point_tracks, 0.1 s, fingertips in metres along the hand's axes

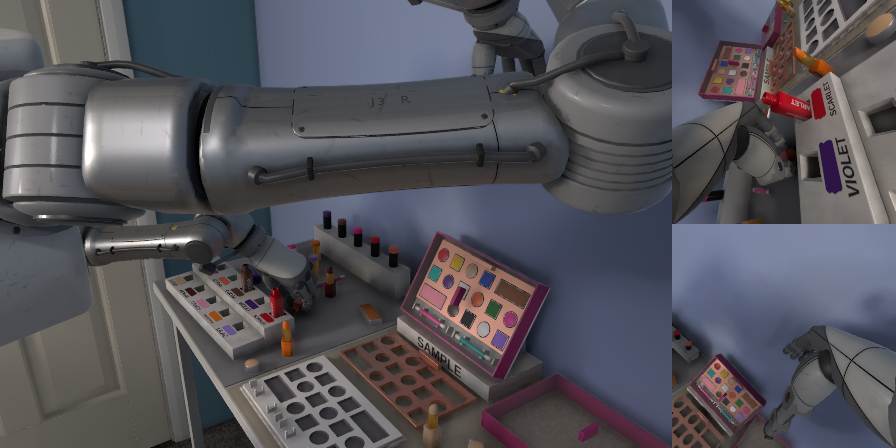R 220 -147 815, 2 92 39, 71 -29 64, 104, tips 9 -10 133, 25 112 135, 7 113 135, -11 113 131. L -72 153 1160, 21 68 70, -89 -16 42, 7, tips 16 -33 134, 17 -65 136, 7 -47 80, -11 -43 72. Camera 614, -3 -92 -39
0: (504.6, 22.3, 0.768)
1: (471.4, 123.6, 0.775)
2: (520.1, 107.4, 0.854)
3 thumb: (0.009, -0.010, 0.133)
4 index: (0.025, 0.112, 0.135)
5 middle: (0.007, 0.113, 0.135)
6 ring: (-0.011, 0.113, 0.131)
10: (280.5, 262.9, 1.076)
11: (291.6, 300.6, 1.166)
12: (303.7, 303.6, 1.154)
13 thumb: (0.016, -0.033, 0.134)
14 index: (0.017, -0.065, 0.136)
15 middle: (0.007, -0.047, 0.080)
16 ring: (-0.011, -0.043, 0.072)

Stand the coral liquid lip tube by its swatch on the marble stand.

0: (504.5, 22.3, 0.767)
1: (471.4, 123.7, 0.775)
2: (520.2, 107.3, 0.854)
10: (279.2, 247.7, 1.068)
11: (291.2, 288.5, 1.155)
12: (300.2, 290.5, 1.147)
13 thumb: (0.017, -0.051, 0.128)
14 index: (0.020, -0.048, 0.129)
15 middle: (0.007, -0.047, 0.076)
16 ring: (-0.011, -0.043, 0.069)
